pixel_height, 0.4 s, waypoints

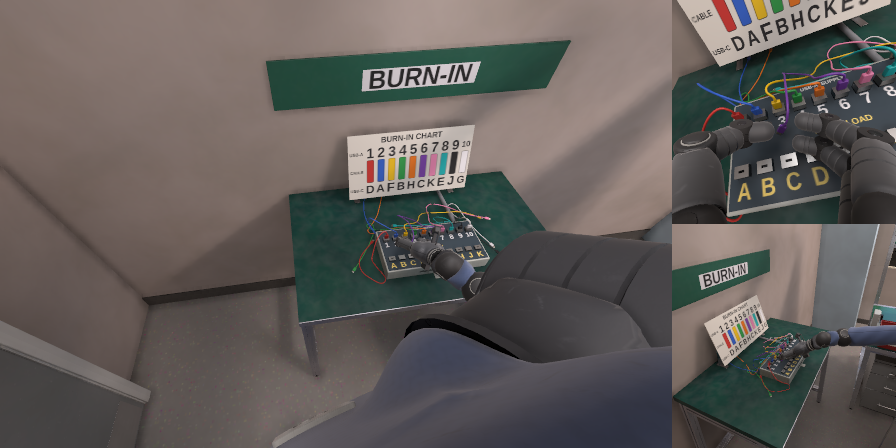R 264 862 632, -14 63 76, 95 29 -7, 22, tips 0 -23 159, 15 22 160, -15 21 160. Base. Head -35 50. Camera 952, 0 77 64, 100 0 0

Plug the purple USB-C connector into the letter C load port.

R410242080506504502499t500500500i500500500m500500500 B500500500 E501500
